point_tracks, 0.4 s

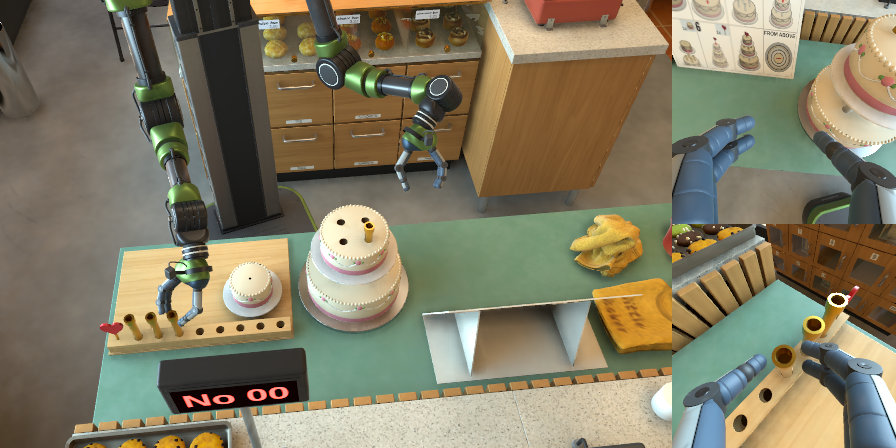R -384 214 1439, -43 88 18, -80 -47 38, 37, tips 0 -28 146, 12 27 147, -12 27 146. L 223 -104 1567, 8 98 16, -99 9 -6, 64, tips 0 41 146, 12 -40 147, -12 -40 147. Base. Camera 2169, -1 -63 -78
0: (192.9, 269.1, 1.417)
1: (181.8, 319.4, 1.428)
2: (165.0, 306.7, 1.450)
3: (0.000, -0.028, 0.146)
4: (0.012, 0.027, 0.147)
5: (-0.012, 0.027, 0.146)
10: (418.4, 136.1, 1.548)
11: (405.2, 184.2, 1.564)
12: (437.1, 181.4, 1.569)
13: (0.000, 0.041, 0.146)
14: (0.012, -0.040, 0.147)
15: (-0.012, -0.040, 0.147)
base: (0.000, 0.000, 0.000)

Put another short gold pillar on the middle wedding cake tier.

0: (192.9, 269.0, 1.417)
1: (180.2, 318.1, 1.430)
2: (166.6, 308.0, 1.448)
3: (0.000, -0.021, 0.146)
4: (0.012, 0.020, 0.147)
5: (-0.012, 0.022, 0.146)
10: (418.5, 136.1, 1.548)
11: (405.2, 184.3, 1.564)
12: (437.1, 181.4, 1.569)
14: (0.012, -0.039, 0.147)
15: (-0.012, -0.039, 0.147)
